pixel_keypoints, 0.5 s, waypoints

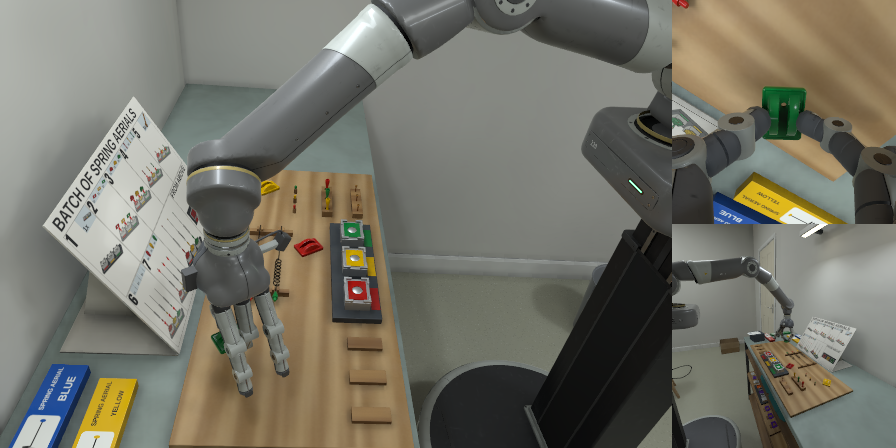R -163 163 793, -10 78 61, 59 54 -60, 21, tips 0 -23 176, 30 101 173, 0 20 177, -30 101 173. Base. Camera 708, 8 -79 -60

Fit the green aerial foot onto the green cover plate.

R413542542416615536414632542t500504499i500500500m500494499r500500500 B500500500
